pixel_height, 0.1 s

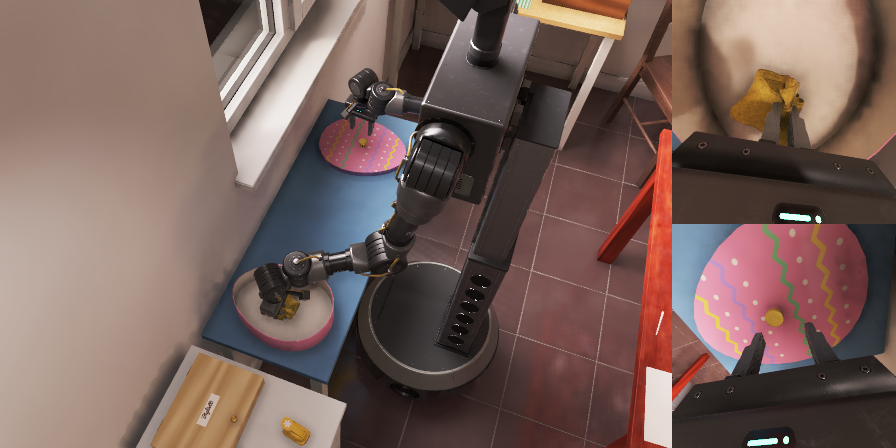R 81 1518 1392, 0 100 0, -88 0 48, 56. L -169 1572 742, 4 99 9, -37 10 -93, 11. Base. Camera 1610, 0 84 55, 100 0 0

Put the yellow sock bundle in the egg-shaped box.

R361127092 L278310034500500500495 B500500500
